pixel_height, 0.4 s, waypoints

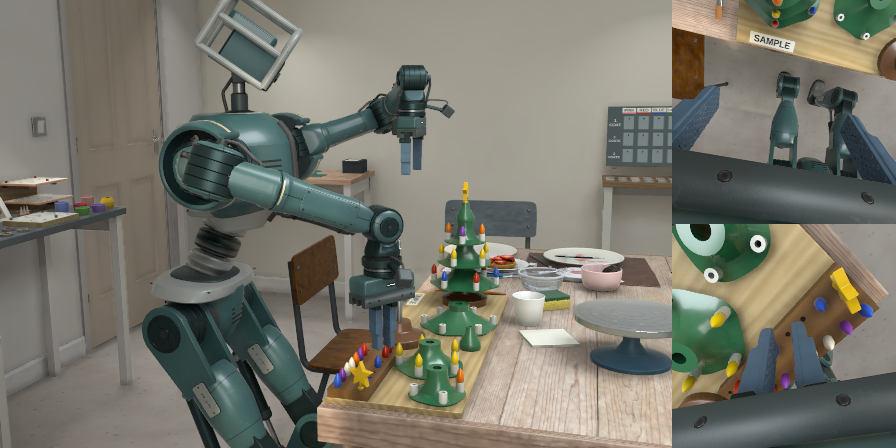R 76 440 1283, 1 100 0, -82 1 -57, 16. L 177 190 1817, -1 100 -1, -31 -1 -95, 110. Base. Camera 535, 0 18 98, 100 2 0

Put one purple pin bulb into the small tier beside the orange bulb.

R342355074500516501500 L410166345
